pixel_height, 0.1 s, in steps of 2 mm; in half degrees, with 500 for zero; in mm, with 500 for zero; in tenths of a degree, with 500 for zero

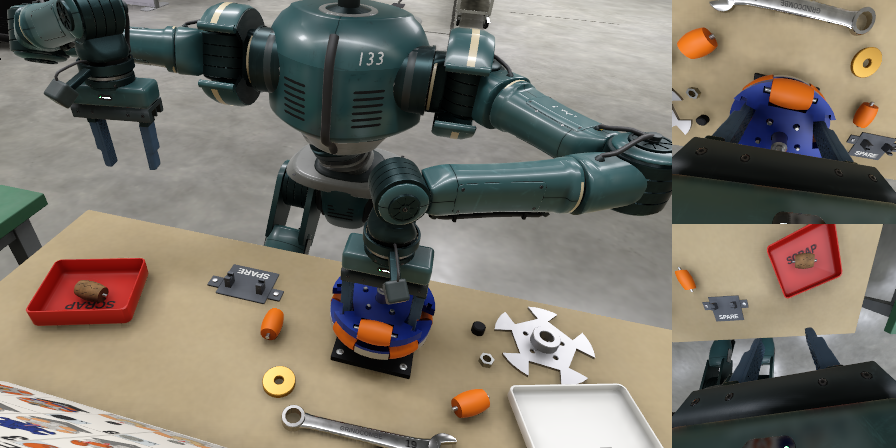R -298 349 602, 0 100 0, -100 0 8, 58. L 83 481 421, 0 100 0, -97 0 25, 82. Base. Camera 1369, 3 61 79, 100 -5 0

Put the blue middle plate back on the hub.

R131157510 L378313444500500500488 B500500500
